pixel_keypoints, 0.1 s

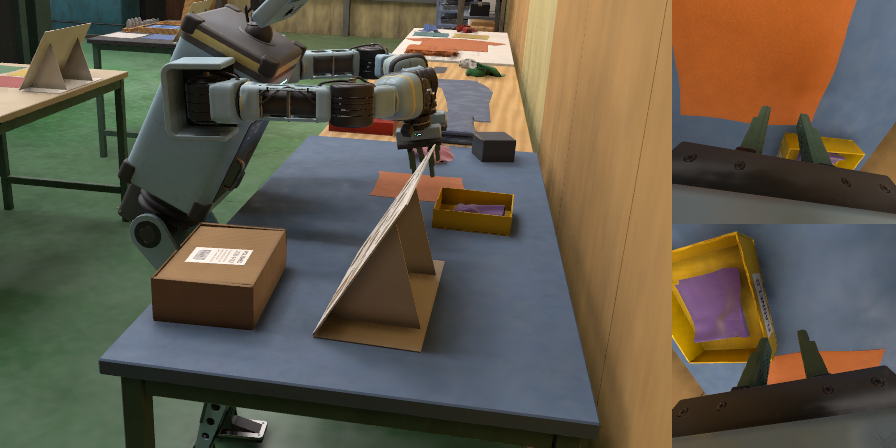R 226 -132 2022, 15 94 30, -97 9 21, 34. L 259 -186 2167, 14 94 30, 97 -7 -22, 34. Base. Camera 662, 3 -94 -34

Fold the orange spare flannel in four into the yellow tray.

R580353511594419511573421511 L587332514599394515580396514
